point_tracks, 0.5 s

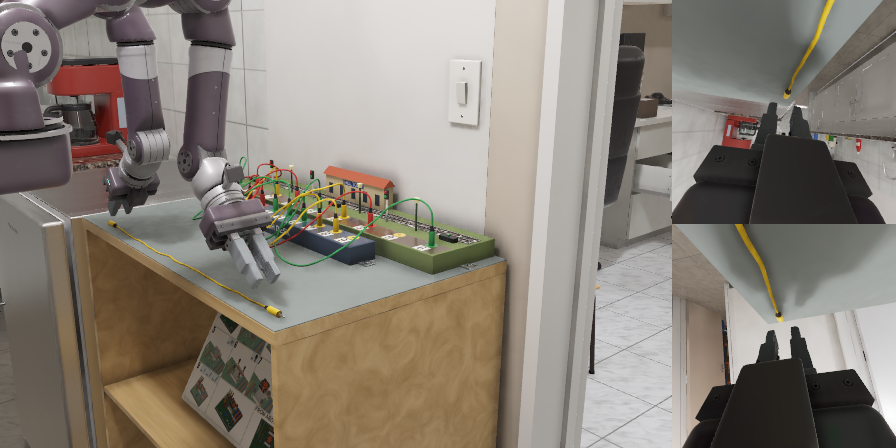R -109 76 1055, 48 79 -38, 78 -18 60, 21. L -449 -36 1470, -46 49 74, -79 16 -60, 21. Base. Camera 408, -1 -96 -27
0: (228.2, 211.0, 1.101)
1: (250.4, 277.3, 1.043)
2: (273.3, 271.2, 1.067)
10: (133.6, 174.6, 1.381)
11: (109.4, 207.0, 1.457)
12: (128.6, 204.1, 1.482)
base: (0.000, 0.000, 0.000)

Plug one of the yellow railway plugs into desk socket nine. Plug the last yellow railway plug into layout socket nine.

0: (234.2, 216.8, 1.099)
1: (253.7, 283.9, 1.039)
2: (277.4, 278.1, 1.062)
10: (131.7, 177.6, 1.389)
11: (107.9, 209.8, 1.466)
12: (126.9, 206.9, 1.491)
